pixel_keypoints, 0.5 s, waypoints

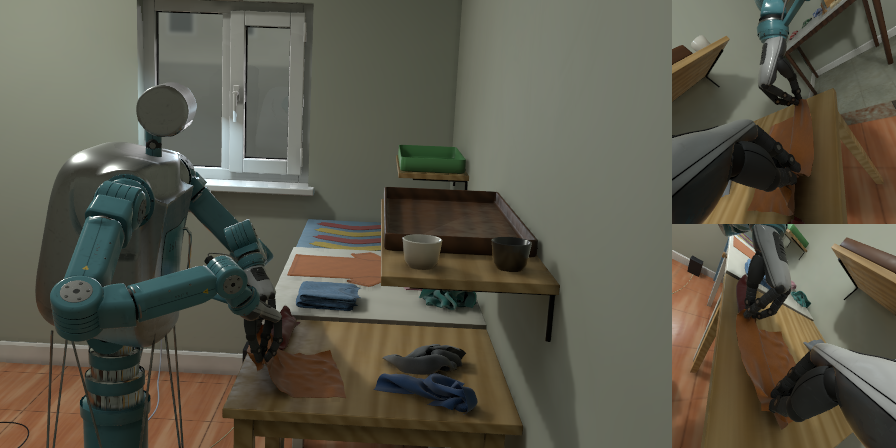R -154 274 1737, -2 97 24, 71 -15 69, 0, tips 14 36 125, 20 48 125, 4 48 125. L -173 236 1898, 1 99 16, -60 -12 79, 0, tips 14 -41 125, 26 -47 125, 4 -51 127. Base. Camera 710, 4 -98 -21

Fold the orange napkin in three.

R436599499432682497441677500t504524491i499485493m500494496 L433564499432638499437641499t504478491i493511495m500509496 B500500500
